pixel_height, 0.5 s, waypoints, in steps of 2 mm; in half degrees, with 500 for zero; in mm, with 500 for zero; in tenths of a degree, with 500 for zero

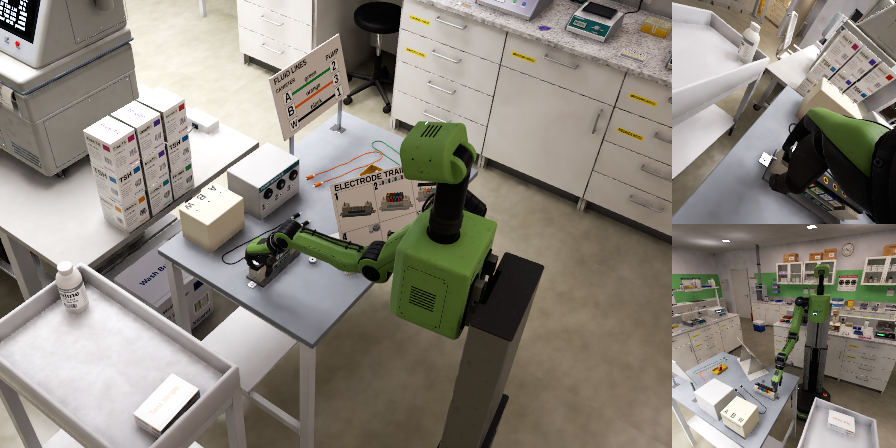R -180 1624 1533, 1 100 0, -84 0 54, 26, tips 15 18 124, 14 75 125, 7 43 74, -10 41 66. Base. Camera 2586, 2 68 73, 100 -3 0

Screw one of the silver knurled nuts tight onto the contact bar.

R267259482501513500501i501501500m500500500r500500500 B500500500
